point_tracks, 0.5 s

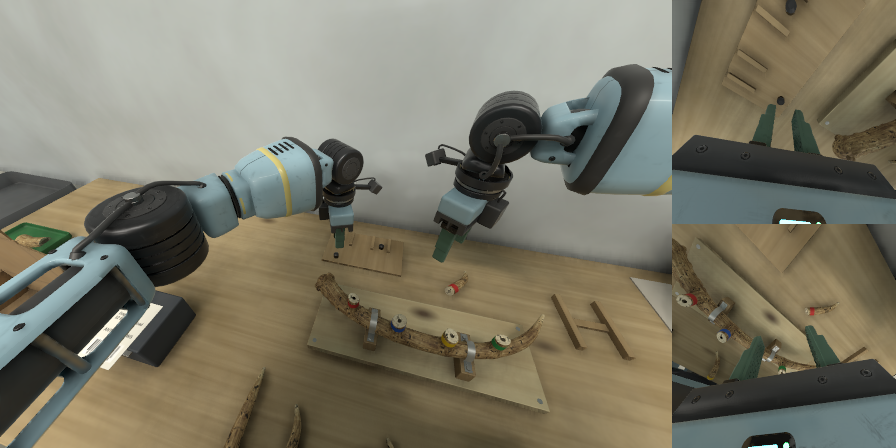R 206 37 432, 0 75 67, 75 -45 49, 58. L 7 36 596, 0 74 67, 12 66 -74, 24. Base. Head 0 42. Camera 1367, 0 -74 -67
0: (475.1, 187.3, 0.352)
1: (437.7, 254.8, 0.413)
2: (460.0, 233.5, 0.451)
10: (338.0, 198.3, 0.516)
11: (338.9, 244.0, 0.580)
12: (336.6, 231.4, 0.613)
base: (0.000, 0.000, 0.000)
head: (-0.001, 0.733)

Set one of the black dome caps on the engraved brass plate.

0: (475.3, 187.4, 0.352)
1: (437.8, 254.8, 0.413)
2: (460.1, 233.5, 0.451)
10: (337.8, 198.8, 0.521)
11: (338.1, 244.0, 0.585)
12: (336.4, 231.3, 0.618)
